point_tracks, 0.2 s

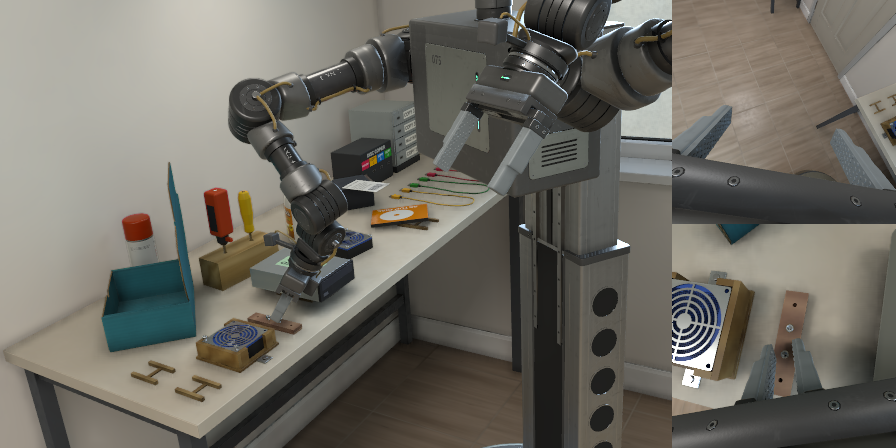R -117 181 1550, -42 80 43, 22 -37 90, 20. L 154 -61 861, -51 86 5, -37 -27 89, 110. Base. Camera 1520, -10 -93 -35
0: (301.5, 265.8, 1.499)
1: (275.2, 316.0, 1.532)
2: (280.8, 306.7, 1.568)
10: (525.3, 77.8, 0.855)
11: (441.7, 158.0, 0.919)
12: (502.8, 182.2, 0.804)
base: (0.000, 0.000, 0.000)

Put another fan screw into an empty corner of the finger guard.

0: (301.9, 268.2, 1.501)
1: (275.6, 318.2, 1.534)
2: (281.1, 308.9, 1.570)
10: (525.4, 77.8, 0.855)
11: (441.8, 158.0, 0.919)
12: (502.9, 182.3, 0.804)
